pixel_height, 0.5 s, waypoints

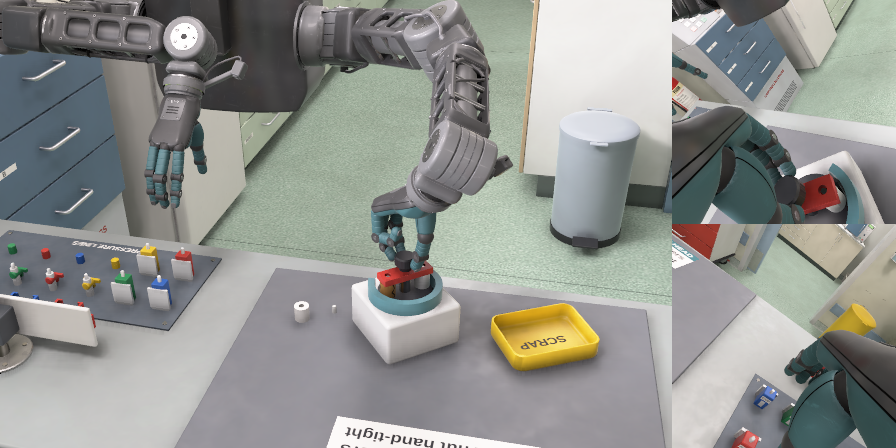R -259 576 1130, 0 100 0, -27 0 -96, 96, tips 15 -12 123, 21 106 124, 4 106 125, -13 107 122. L 79 606 944, -1 100 0, 61 0 -80, 26, tips 15 -27 125, 24 -68 125, 6 -67 125, -10 -40 66. Camera 753, -2 50 86, 100 3 0

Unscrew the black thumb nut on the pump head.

R187182177500500500500 L407255146500456499481t503467487i498517494m499517492r500500495
